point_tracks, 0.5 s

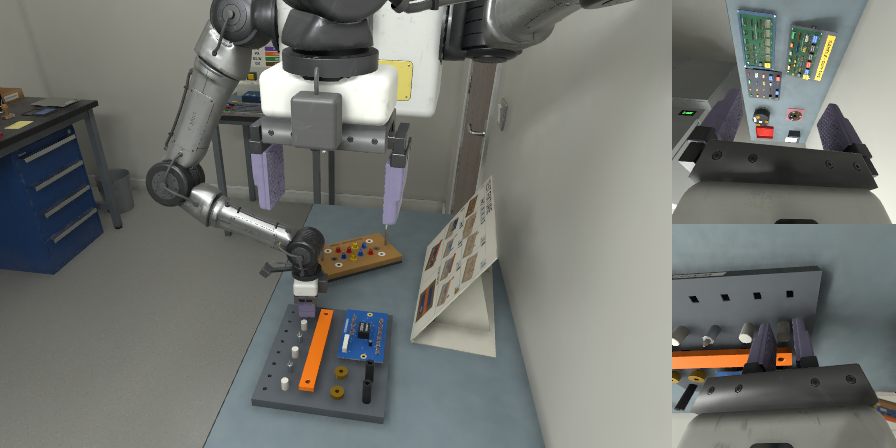R -68 202 1119, 0 87 50, 3 -50 87, 23. L -4 -25 391, 0 87 50, 97 12 -21, 94. Base. Camera 779, 0 -87 -50
0: (305.5, 265.9, 1.059)
1: (306.1, 312.5, 1.100)
2: (307.7, 300.8, 1.137)
10: (329.3, 43.0, 0.331)
11: (397.2, 201.2, 0.379)
12: (266.6, 186.5, 0.403)
base: (0.000, 0.000, 0.000)

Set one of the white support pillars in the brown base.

0: (305.8, 268.7, 1.062)
1: (306.4, 315.2, 1.103)
2: (307.9, 303.4, 1.141)
10: (329.4, 43.1, 0.331)
11: (397.3, 201.3, 0.379)
12: (266.7, 186.6, 0.403)
